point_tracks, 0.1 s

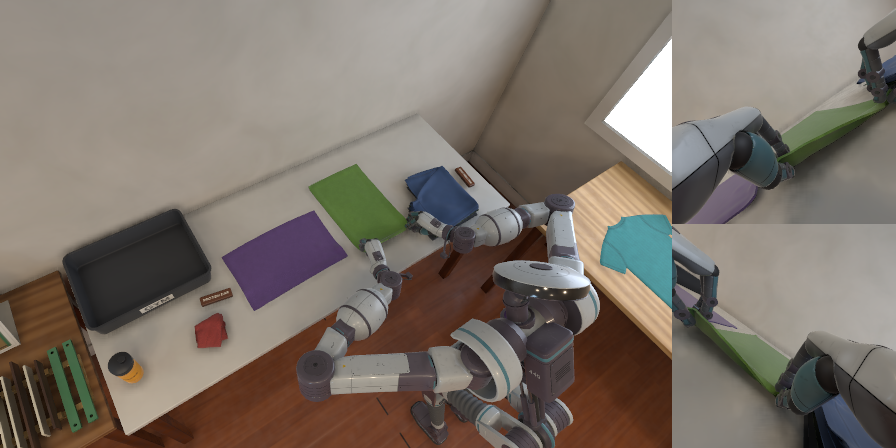R 321 6 1839, -51 9 86, -56 -79 -25, 0, tips 18 43 154, 29 62 154, 6 65 154. L 125 102 1752, -29 -3 96, 25 96 11, 0, tips 25 -48 154, 31 -68 155, 6 -59 153. Base. Camera 1546, 8 -54 -84
0: (427.6, 221.8, 1.736)
1: (409.7, 226.2, 1.841)
2: (407.4, 222.6, 1.837)
3: (0.018, 0.043, 0.154)
4: (0.029, 0.062, 0.154)
5: (0.006, 0.065, 0.154)
10: (376.4, 250.4, 1.637)
11: (365.8, 250.0, 1.753)
12: (364.6, 245.4, 1.751)
13: (0.025, -0.048, 0.154)
14: (0.031, -0.068, 0.155)
15: (0.006, -0.059, 0.153)
base: (0.000, 0.000, 0.000)

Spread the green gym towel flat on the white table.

0: (427.9, 221.7, 1.734)
1: (411.6, 228.5, 1.843)
2: (406.0, 220.0, 1.831)
3: (0.021, 0.032, 0.153)
4: (0.030, 0.083, 0.155)
5: (0.006, 0.082, 0.155)
10: (376.4, 250.4, 1.635)
11: (366.5, 253.1, 1.752)
12: (363.9, 242.3, 1.747)
13: (0.021, -0.032, 0.153)
14: (0.030, -0.083, 0.155)
15: (0.006, -0.083, 0.155)
